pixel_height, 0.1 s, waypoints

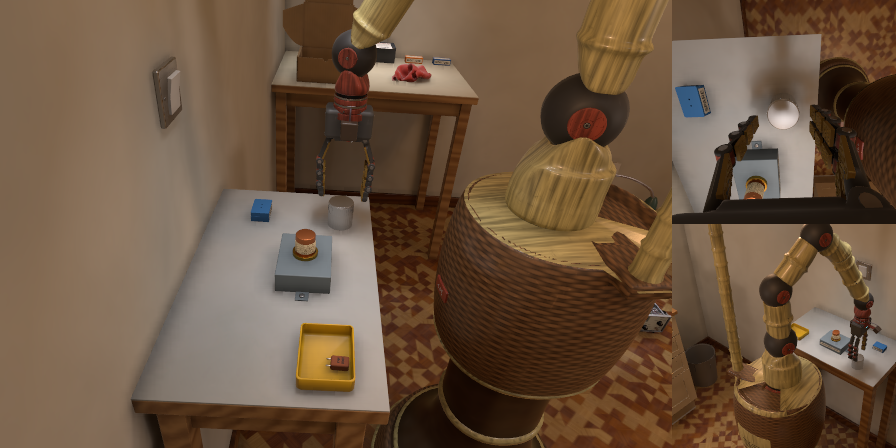R 44 474 862, 0 100 0, 100 0 -1, 78. Camera 566, 3 55 84, 100 -6 0

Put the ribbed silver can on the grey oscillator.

R341198066500501501500
